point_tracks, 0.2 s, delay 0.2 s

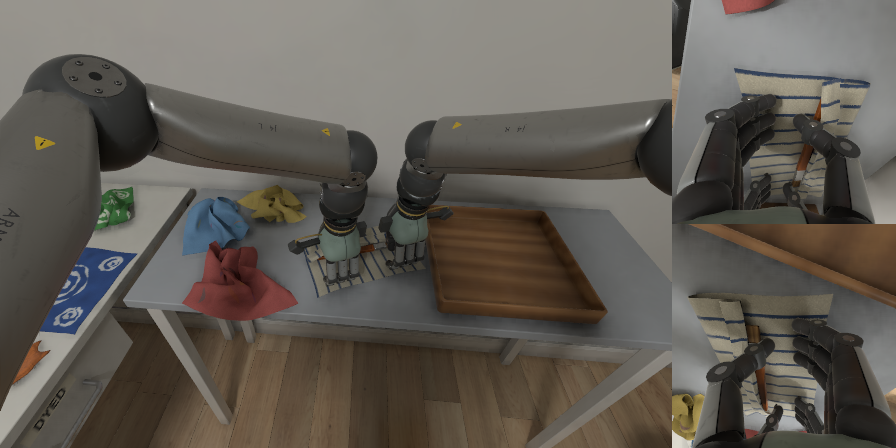R 134 64 734, -6 63 77, 31 74 -59, 20, tips 0 -20 145, 23 18 146, 0 18 146, -23 18 147. L -3 93 701, -6 63 77, -31 -75 59, 20, tips 0 20 145, 23 -18 147, 0 -17 147, -23 -18 146. Base. Camera 550, 0 -76 -66
0: (406.7, 216.9, 0.641)
1: (391.0, 244.6, 0.746)
2: (398.6, 258.8, 0.722)
3: (0.000, -0.020, 0.145)
4: (0.023, 0.018, 0.146)
5: (0.000, 0.018, 0.146)
6: (-0.023, 0.018, 0.147)
10: (337.7, 232.3, 0.608)
11: (330.9, 259.0, 0.712)
12: (336.6, 274.3, 0.689)
13: (0.000, 0.020, 0.145)
14: (0.023, -0.018, 0.147)
15: (0.000, -0.017, 0.147)
16: (-0.023, -0.018, 0.146)
base: (0.000, 0.000, 0.000)

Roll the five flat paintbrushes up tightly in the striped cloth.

0: (406.6, 218.1, 0.643)
1: (391.0, 245.6, 0.748)
2: (398.5, 259.8, 0.724)
5: (0.000, 0.017, 0.146)
6: (-0.023, 0.017, 0.147)
10: (337.5, 233.2, 0.609)
11: (330.6, 259.6, 0.714)
12: (336.5, 275.3, 0.690)
13: (0.000, 0.019, 0.145)
15: (0.000, -0.018, 0.147)
16: (-0.023, -0.018, 0.147)
